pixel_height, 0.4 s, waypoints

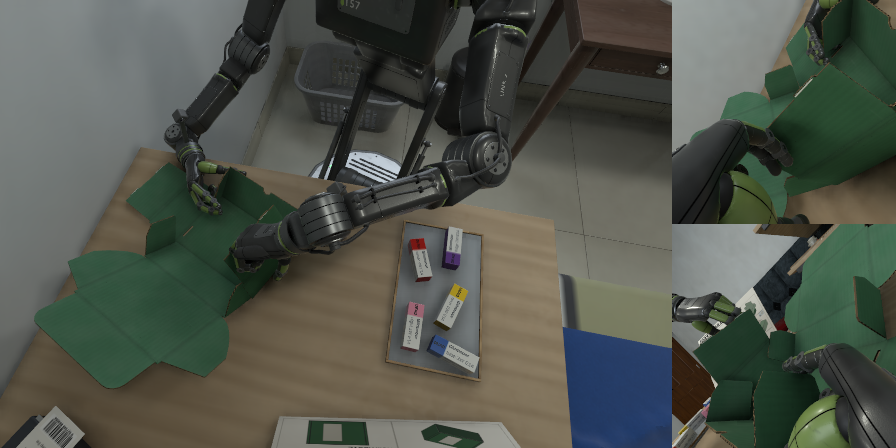R -237 747 473, 93 10 -35, -33 -18 -93, 96, tips 15 -12 123, 24 105 124, 6 106 125, -10 40 66, -21 39 60. L -124 653 245, -14 94 -30, 91 0 -42, 47, tips 15 -16 125, 24 -79 126, 6 -77 125, -10 -40 66, -21 -39 60. Base. Camera 798, 2 89 46, 100 -2 0

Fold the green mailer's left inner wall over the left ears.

R228190051500500500500t500500500i500500500m500500500r501500500l500500500 L254266126499500500501t500500500i500500500m500500500r500500499l500499499 B500500500
